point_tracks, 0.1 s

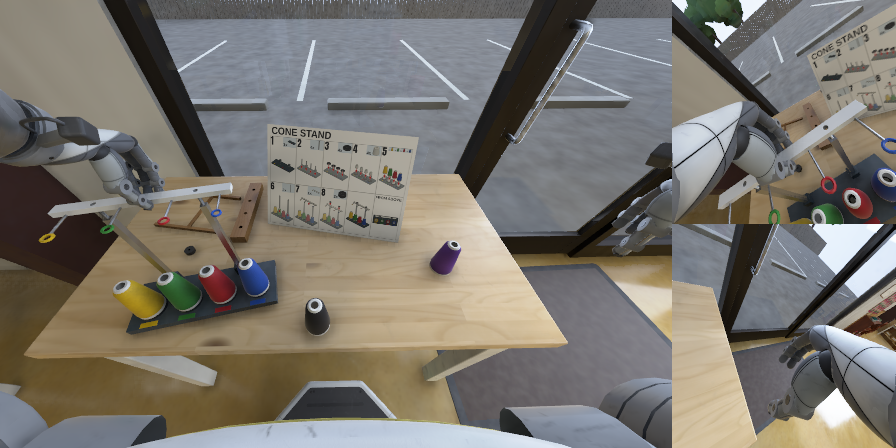R 493 19 382, 0 67 74, 76 -49 44, 60, tips 12 12 134, 26 89 136, 7 89 135, -11 43 71. L -322 -49 386, 0 65 76, 18 75 -64, 16, tips 16 -34 134, 25 -66 135, 7 -66 135, -11 -65 132. Base. Camera 549, 0 -67 -74
0: (711.6, 175.9, 0.293)
1: (619.5, 246.8, 0.364)
2: (628.5, 222.8, 0.399)
3: (0.012, 0.012, 0.134)
4: (0.026, 0.089, 0.136)
5: (0.007, 0.089, 0.135)
6: (-0.011, 0.043, 0.071)
10: (89.9, 127.0, 0.295)
11: (144.3, 201.9, 0.375)
12: (151.5, 188.1, 0.397)
13: (0.016, -0.034, 0.134)
14: (0.025, -0.066, 0.135)
15: (0.007, -0.066, 0.135)
16: (-0.011, -0.065, 0.132)
base: (0.000, 0.000, 0.000)

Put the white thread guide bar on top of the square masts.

0: (711.3, 175.9, 0.293)
1: (619.4, 246.8, 0.364)
2: (628.4, 222.8, 0.400)
3: (0.012, 0.013, 0.134)
10: (92.0, 129.7, 0.297)
11: (147.2, 200.5, 0.382)
12: (151.4, 192.3, 0.396)
13: (0.016, -0.047, 0.130)
14: (0.024, -0.059, 0.133)
15: (0.006, -0.063, 0.134)
16: (-0.011, -0.063, 0.131)
